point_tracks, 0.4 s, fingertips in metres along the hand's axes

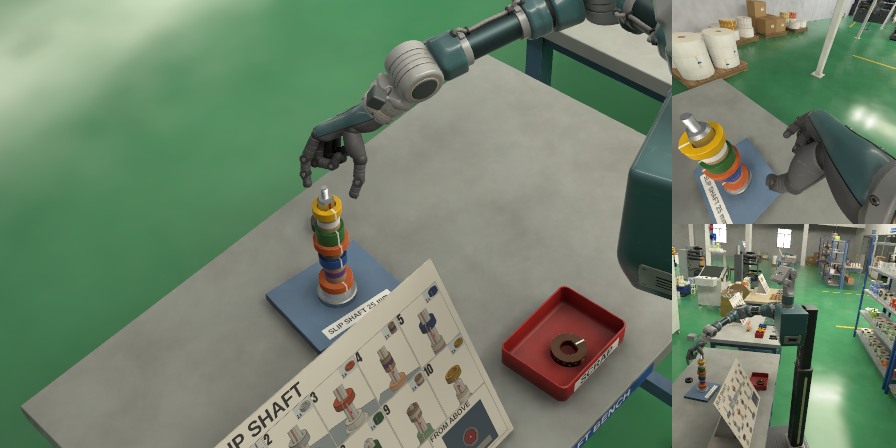R -8 -62 1743, -11 94 32, -92 -22 33, 42, tips 15 7 124, 15 86 125, 6 43 75, -10 40 66, -22 38 59. Base. Camera 1396, -8 -68 -73
0: (338.5, 108.5, 1.704)
1: (348.2, 187.7, 1.733)
2: (311.6, 179.3, 1.753)
3 thumb: (0.015, 0.007, 0.124)
4 index: (0.015, 0.086, 0.125)
5 middle: (0.006, 0.043, 0.075)
6 ring: (-0.010, 0.040, 0.066)
7 little: (-0.022, 0.038, 0.059)
base: (0.000, 0.000, 0.000)

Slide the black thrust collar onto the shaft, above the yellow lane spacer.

0: (337.3, 125.5, 1.793)
1: (341.0, 201.0, 1.822)
2: (308.4, 189.6, 1.847)
5 middle: (0.007, 0.044, 0.074)
7 little: (-0.021, 0.039, 0.060)
